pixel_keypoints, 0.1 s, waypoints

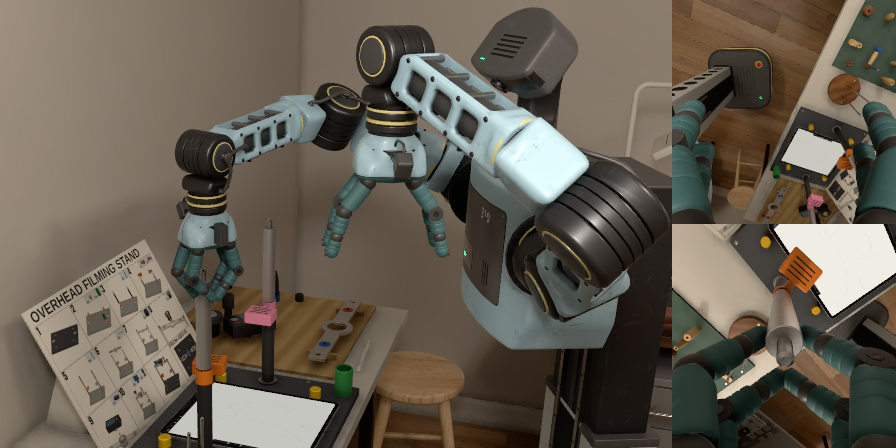R -198 105 1279, -3 95 32, 80 -17 57, 17, tips 18 -17 130, 19 17 131, -19 5 127, -19 -5 127. L 59 21 987, -3 95 30, -99 0 -11, 112, tips 19 66 131, 19 -66 131, -19 -66 131, -19 66 131. Base. Camera 820, 4 -96 -29

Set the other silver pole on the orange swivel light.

R362493499358603505373603490t500528485i502457469m500472478r500529478 L553378499494525500601525499 B500500500
